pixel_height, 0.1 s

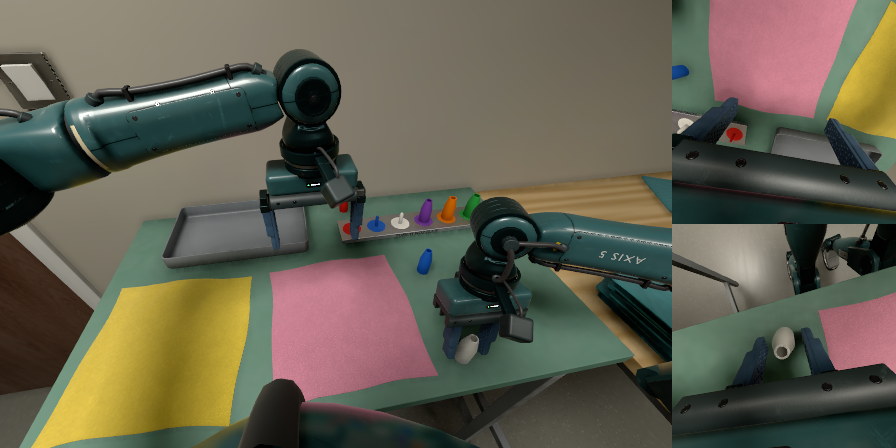R 201 420 190, 2 97 -24, -99 -1 -12, 43. L -31 287 302, 0 100 0, -98 0 -18, 110. Base. Head -10 41. Camera 448, 0 66 75, 100 0 0

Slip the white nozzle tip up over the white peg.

R465346028500500500474
